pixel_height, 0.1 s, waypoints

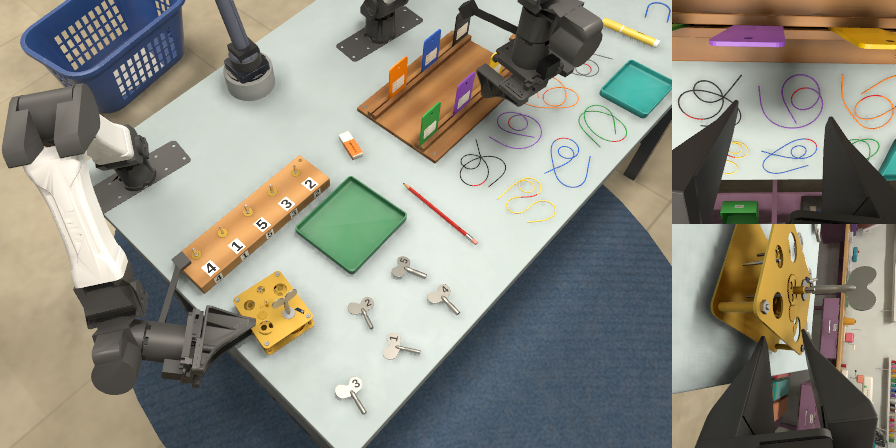R -186 865 359, 94 33 -3, 33 -94 3, 30. L 252 789 782, 2 100 2, 82 -2 58, 75. Camera 898, -5 85 53, 100 5 0

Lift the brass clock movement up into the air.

R253320033500500500486
